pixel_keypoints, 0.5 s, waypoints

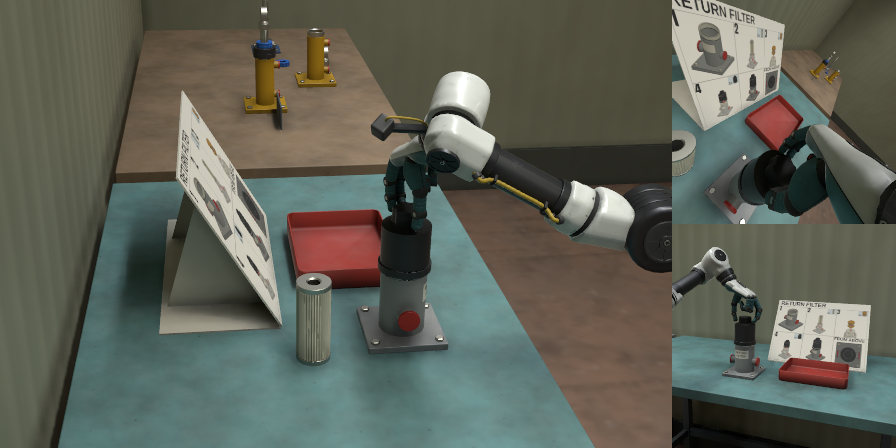R 106 -18 1379, -3 91 42, -35 -40 85, 56, tips 15 11 125, 23 82 126, 6 82 125, -10 40 66, -21 39 60. Base. Camera 783, 2 -90 -43

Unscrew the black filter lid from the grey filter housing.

R573367499566489509572471491t500513500i500490500m500490500r500500500l500500500 B500500500
